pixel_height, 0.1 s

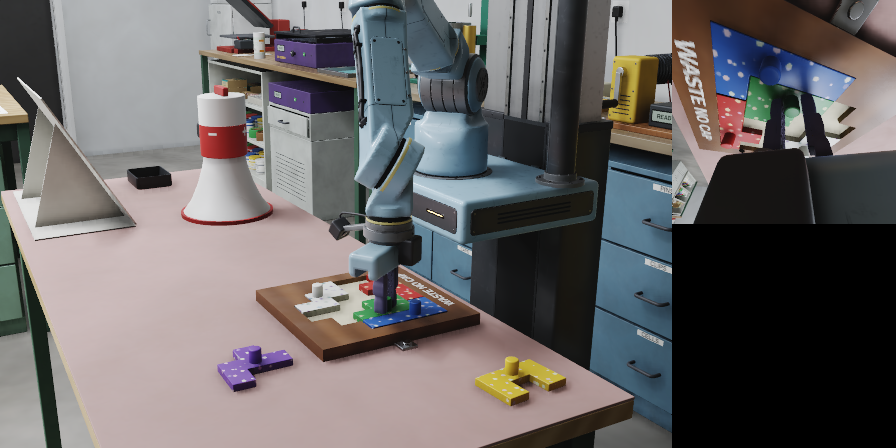R 68 413 1011, 0 100 -1, -51 -1 -86, 18. Base. Camera 446, 0 29 96, 100 1 0

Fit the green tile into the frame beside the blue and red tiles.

R387298033500500500505 B500500500
